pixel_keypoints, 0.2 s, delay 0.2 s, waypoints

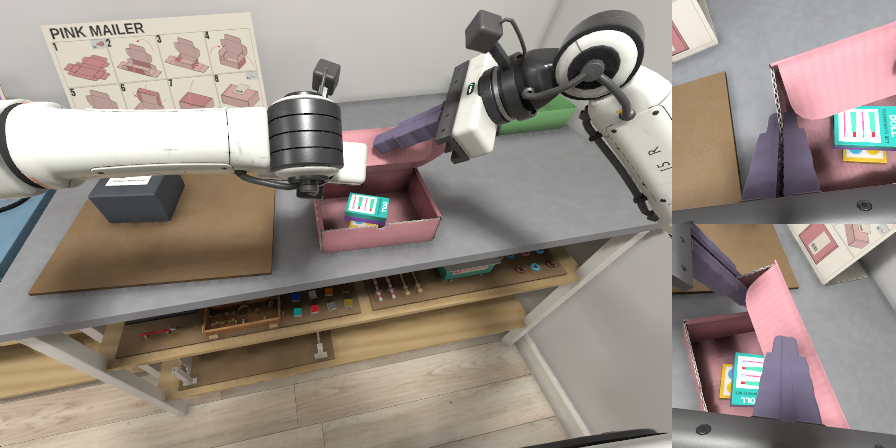R 76 -128 475, -63 10 77, 34 -86 39, 0. L -34 -82 514, -3 -4 100, 100 6 4, 2. Base. Head -9 49. Camera 1258, 0 -66 -75

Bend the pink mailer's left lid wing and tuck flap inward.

R630316470553374476557360477 L476407504483426503473425503 B500500500 E499500
